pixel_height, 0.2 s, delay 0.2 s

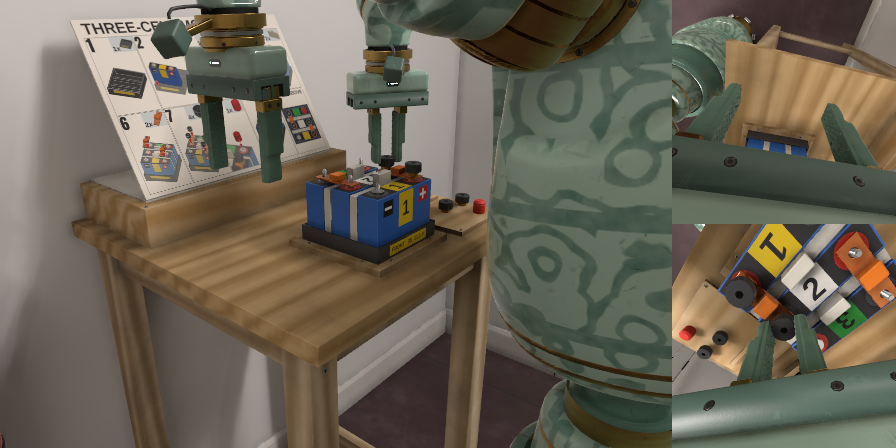R 72 204 811, 0 100 0, -97 0 -24, 21. L -103 152 577, 1 100 -1, -74 1 67, 80. Base. Camera 336, -1 36 93, 100 2 0

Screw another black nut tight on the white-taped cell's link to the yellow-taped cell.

R385153132500577500515 L243163184
